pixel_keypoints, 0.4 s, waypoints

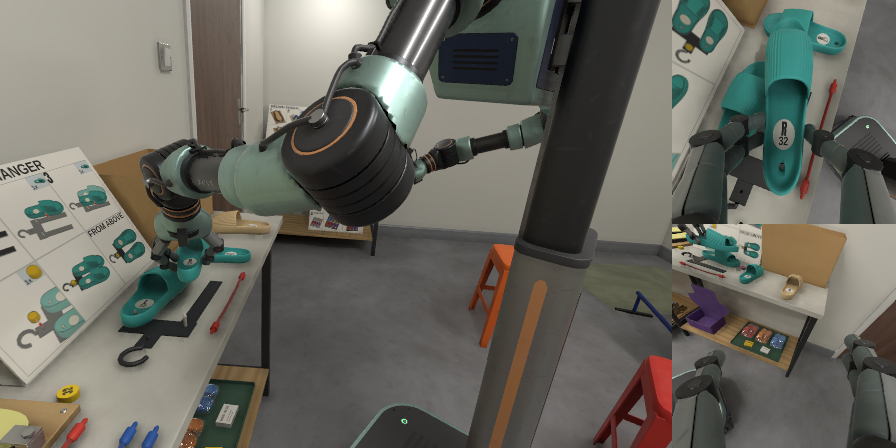R 143 -114 1188, -88 47 -4, -31 -52 79, 126, tips 0 -75 146, 12 74 147, -12 74 147. L -278 68 724, -20 63 75, 96 -3 28, 38, tips 0 28 145, 12 -27 147, -12 -27 146. Base. Camera 430, 7 -94 -34

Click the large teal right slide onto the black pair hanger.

R578418500i500500500m500500500 L343501478372563473349559496t500479494i500525491m500510498 B500500500
